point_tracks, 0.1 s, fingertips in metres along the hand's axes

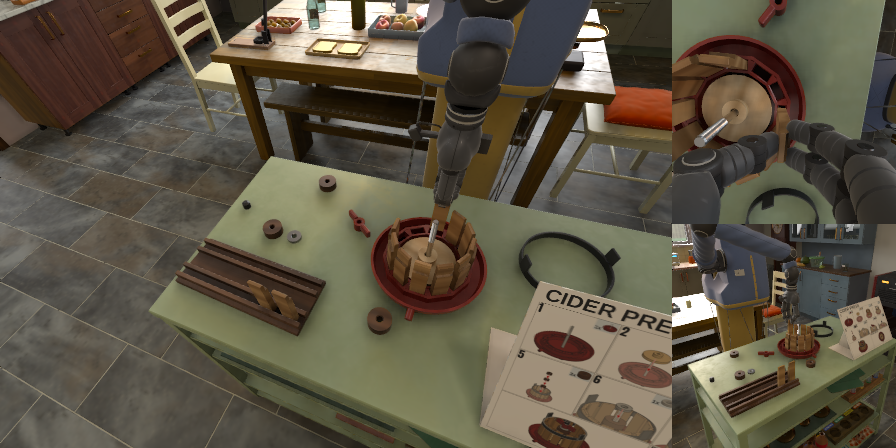R 223 -61 660, 10 60 79, 38 -76 53, 3, tips 0 -15 176, 15 11 178, -15 10 178. Camera 652, -9 -64 -77
0: (455.9, 146.7, 0.564)
1: (443.2, 197.1, 0.653)
2: (445.5, 189.0, 0.666)
3 thumb: (0.000, -0.015, 0.176)
4 index: (0.015, 0.011, 0.178)
5 middle: (-0.015, 0.010, 0.178)

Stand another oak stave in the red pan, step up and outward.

0: (453.7, 150.7, 0.572)
1: (441.9, 199.5, 0.662)
2: (443.9, 192.6, 0.672)
3 thumb: (0.000, 0.000, 0.169)
4 index: (0.015, 0.000, 0.172)
5 middle: (-0.015, -0.001, 0.173)
